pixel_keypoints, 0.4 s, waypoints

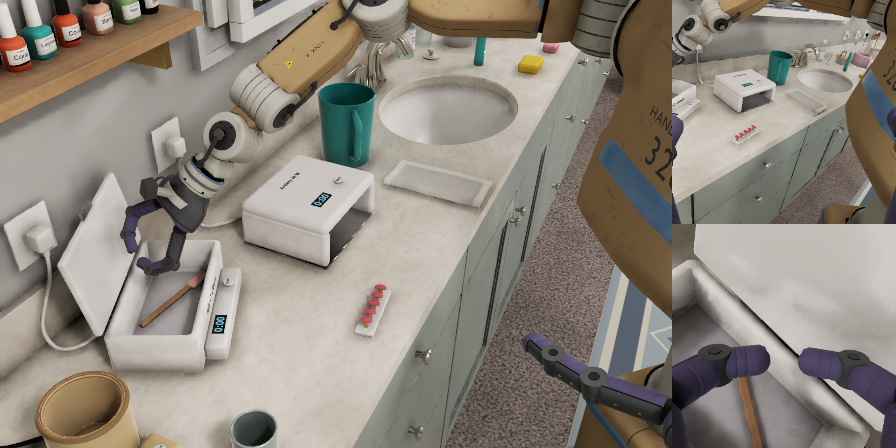R -295 52 964, -65 73 22, -60 -67 43, 15, tips 0 -16 130, 0 16 130. L 216 65 482, -22 -47 85, 94 -35 5, 126, tips 0 75 146, 0 -74 147. Camera 1579, -1 -82 -58

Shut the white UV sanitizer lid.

R339417464280509460276483468t500500500i500500500 L890812500872578500702684500
